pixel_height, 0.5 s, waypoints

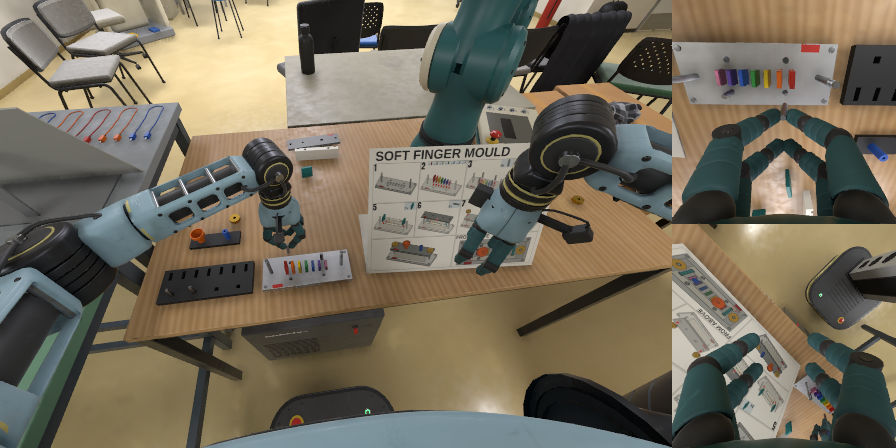R 244 381 235, 0 100 0, -59 0 -81, 48, tips 19 -32 131, 19 32 131, -19 32 131, -19 -32 131. L -118 507 346, -1 100 -1, -99 -1 -14, 3, tips 19 9 131, 19 -10 132, -19 -6 130, -19 6 130. Base. Camera 591, 0 79 61, 100 0 0

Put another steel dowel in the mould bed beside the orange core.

R476249210500500500501t500501500i500500500m500500500r500500500 L287243055501500499497t500493497i500511496m500506497r500493497 B500500500
